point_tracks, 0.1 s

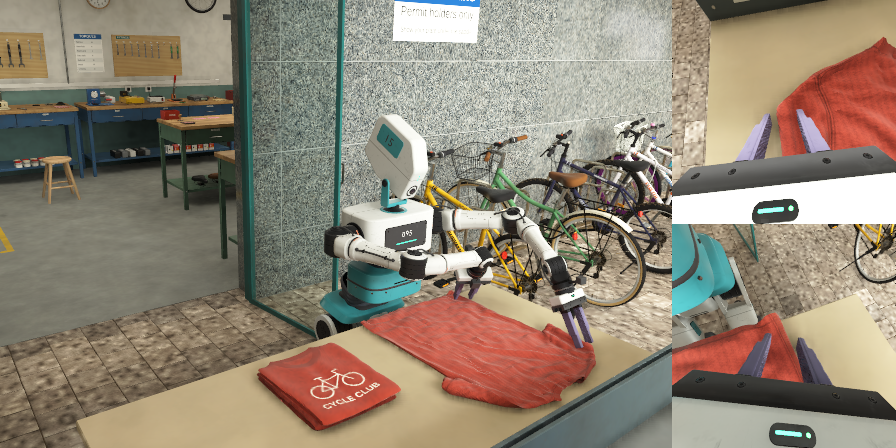R 487 273 2242, -9 61 79, 99 -1 11, 48. L 806 384 1909, 30 94 -16, -81 16 -57, 47. Base. Camera 1741, 2 -95 -30
0: (470.7, 277.6, 2.147)
1: (453.7, 294.6, 2.238)
2: (470.8, 294.2, 2.245)
10: (569.3, 305.4, 1.928)
11: (576.6, 343.8, 1.889)
12: (588.3, 338.1, 1.928)
base: (0.000, 0.000, 0.000)

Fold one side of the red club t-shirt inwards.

0: (470.0, 277.8, 2.147)
1: (454.3, 294.9, 2.238)
2: (469.4, 294.5, 2.245)
10: (568.9, 306.3, 1.927)
11: (576.7, 344.4, 1.892)
12: (587.2, 339.3, 1.925)
